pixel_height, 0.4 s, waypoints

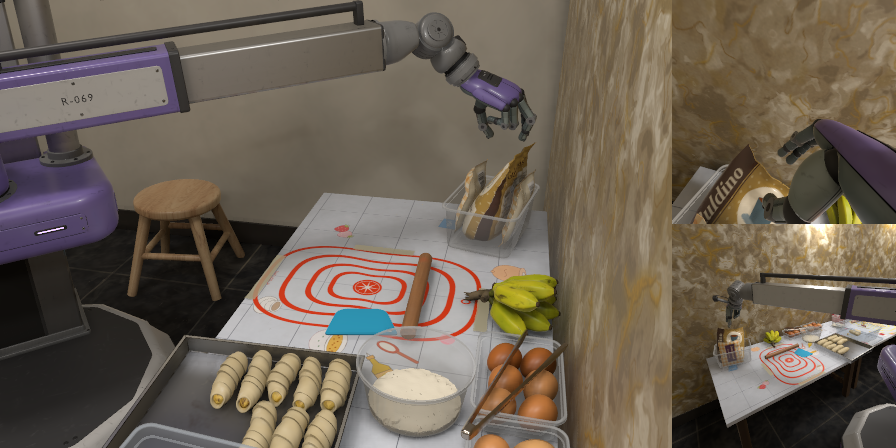R 307 366 1126, 22 96 17, 87 -11 -48, 48, tips 15 17 122, 24 81 123, 6 79 123, -9 31 78, -19 32 71. Camera 589, -1 44 90, 100 3 0

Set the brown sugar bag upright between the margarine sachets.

R515148191495500495493t500502500i500497500m500497500r501500499l501500500
